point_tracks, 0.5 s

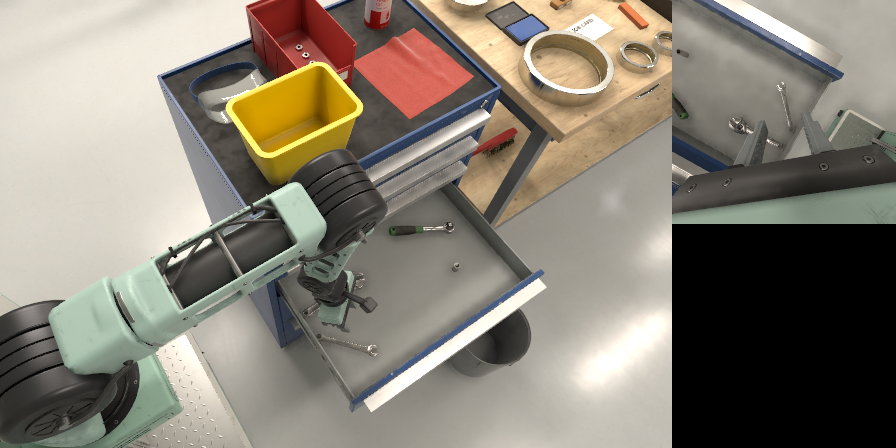R 28 207 1135, 26 54 80, -26 84 -48, 48. Camera 1853, 3 -48 -88
0: (333.5, 292.5, 1.038)
1: (351.0, 301.3, 1.151)
2: (343.6, 329.2, 1.119)

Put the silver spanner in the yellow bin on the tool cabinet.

0: (334.0, 302.9, 1.104)
1: (350.0, 310.2, 1.218)
2: (343.2, 336.8, 1.185)
